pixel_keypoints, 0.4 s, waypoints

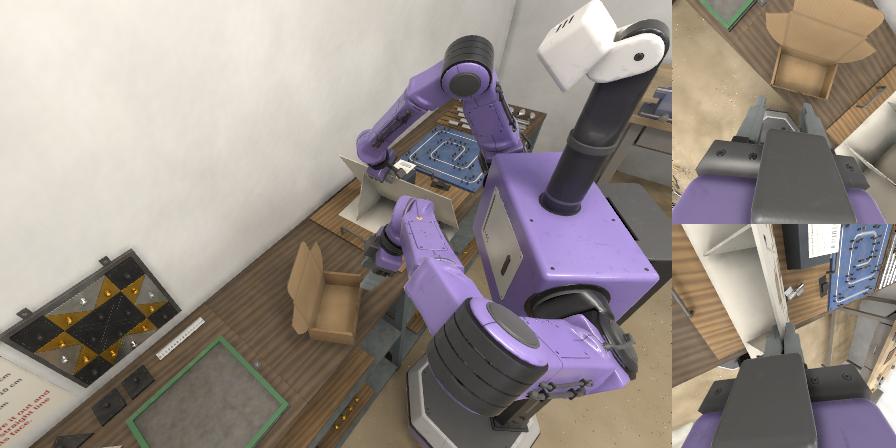R 178 -153 1126, 39 30 87, 50 -86 7, 7. L 75 118 801, -35 62 70, 9 -72 68, 50. Base. Camera 976, -9 -69 -72

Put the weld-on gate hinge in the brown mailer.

R534403503544431503546424502 L554529500 B500500500
